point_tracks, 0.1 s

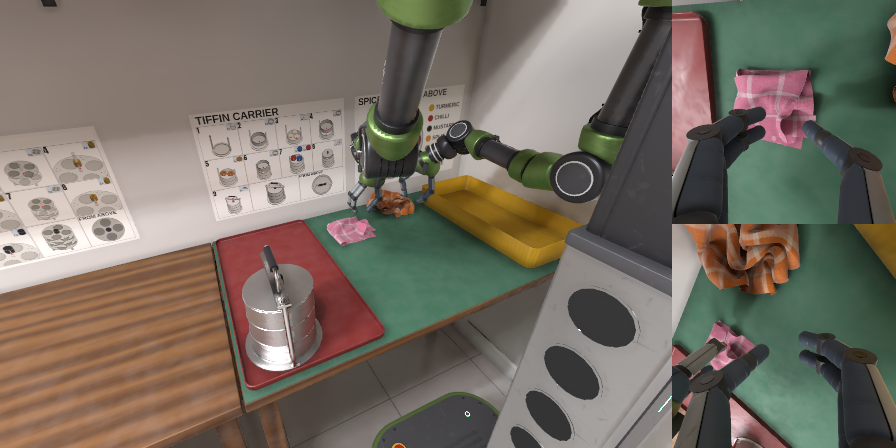R 255 -95 1039, -20 78 59, 94 33 -12, 32, tips 0 -25 145, 12 24 147, -12 24 147. L 88 -54 1066, -28 84 46, 88 3 48, 40, tips 0 29 145, 12 -28 147, -12 -28 147. Base. Camera 570, -4 -86 -50
0: (425.1, 161.8, 0.968)
1: (404.3, 191.8, 1.042)
2: (419.5, 196.8, 1.036)
3: (0.000, -0.025, 0.145)
4: (0.012, 0.024, 0.147)
5: (-0.012, 0.024, 0.147)
10: (372.5, 174.8, 1.010)
11: (368.0, 207.5, 1.080)
12: (353.3, 206.5, 1.051)
13: (0.000, 0.029, 0.145)
14: (0.012, -0.028, 0.147)
15: (-0.012, -0.028, 0.147)
base: (0.000, 0.000, 0.000)

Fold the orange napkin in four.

0: (425.0, 161.8, 0.968)
1: (404.3, 191.8, 1.042)
2: (419.4, 196.8, 1.036)
3: (0.000, -0.026, 0.145)
4: (0.012, 0.025, 0.146)
10: (359.9, 174.3, 0.982)
11: (361.2, 207.0, 1.056)
12: (345.7, 208.8, 1.029)
